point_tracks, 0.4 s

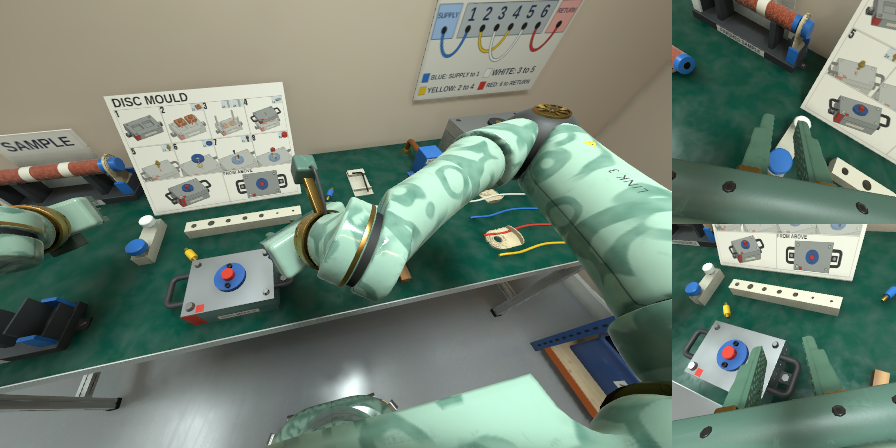R -86 12 377, -53 -5 85, 74 -51 43, 38. L -477 -13 422, -47 -16 87, 82 -45 36, 22. Base. Head -12 51. Camera 487, 0 -63 -78
0: (316.7, 237.3, 0.275)
1: (269.2, 239.4, 0.365)
2: (298.1, 221.4, 0.390)
10: (38.9, 227.1, 0.318)
11: (95.3, 211.3, 0.430)
12: (68.2, 221.0, 0.415)
base: (0.000, 0.000, 0.000)
head: (-0.208, 0.889)

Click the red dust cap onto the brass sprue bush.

done
